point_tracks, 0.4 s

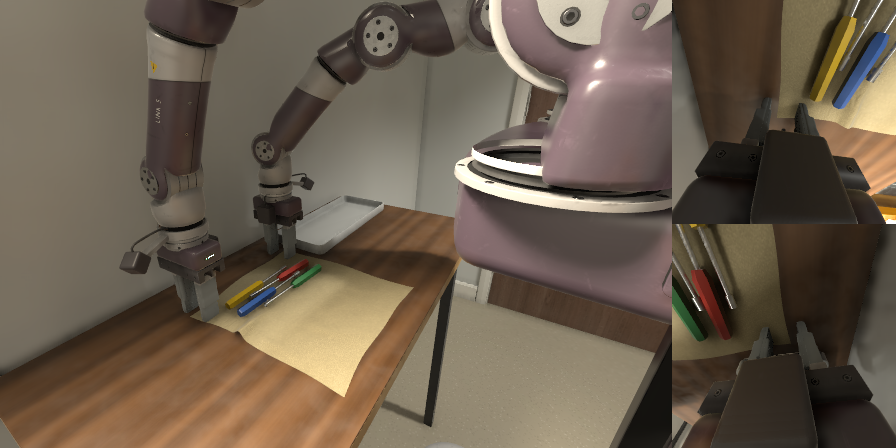R -121 56 723, 1 92 39, -86 -19 47, 36. L -225 137 541, 1 92 40, 87 19 -46, 36. Base. Camera 351, -1 -92 -40
0: (275.8, 197.0, 0.676)
1: (290.5, 251.4, 0.710)
2: (270.5, 245.6, 0.736)
10: (185.7, 240.8, 0.493)
11: (211.0, 311.0, 0.528)
12: (188.4, 300.6, 0.554)
base: (0.000, 0.000, 0.000)

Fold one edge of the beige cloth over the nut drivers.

0: (278.1, 198.8, 0.674)
1: (288.8, 252.1, 0.714)
2: (276.5, 248.5, 0.730)
10: (188.2, 242.9, 0.492)
11: (208.0, 310.5, 0.533)
12: (196.1, 305.1, 0.546)
